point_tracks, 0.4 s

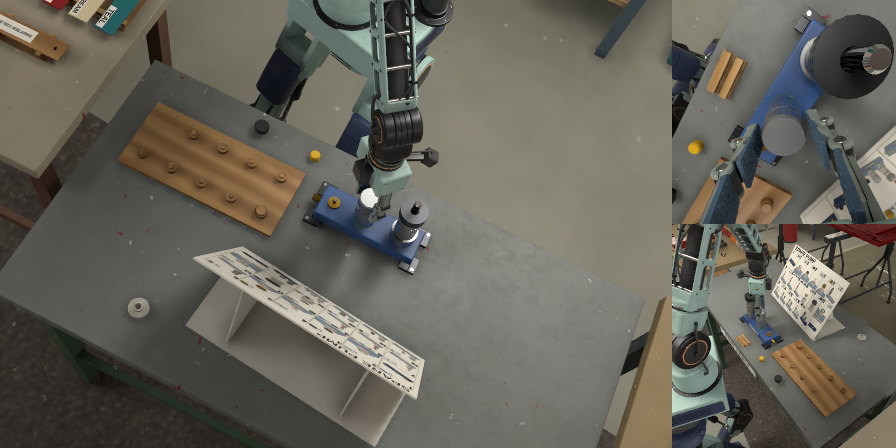R 65 -46 1542, -12 40 91, 37 87 -33, 53. Base. Camera 1495, 12 -40 -91
0: (379.6, 170.6, 1.433)
1: (361.9, 182.9, 1.554)
2: (376.4, 215.5, 1.530)
base: (0.000, 0.000, 0.000)

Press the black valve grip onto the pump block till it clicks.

0: (380.6, 167.4, 1.423)
1: (362.6, 180.1, 1.544)
2: (377.3, 212.8, 1.520)
